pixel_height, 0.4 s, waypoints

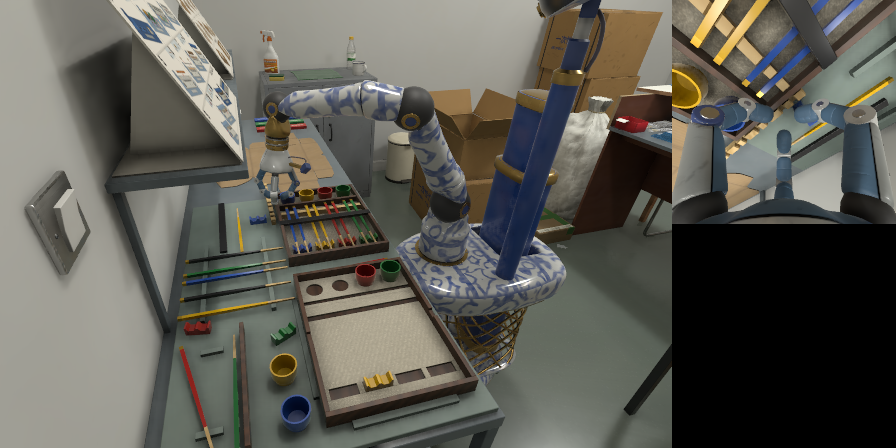R -168 497 897, -10 99 -8, -84 -13 -53, 27, tips 0 -21 133, 18 11 133, -19 11 133. Base. Camera 569, 0 54 84, 100 0 0

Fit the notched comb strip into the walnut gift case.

R264188045502533500500t500500501i500500500m500500500 B500500500
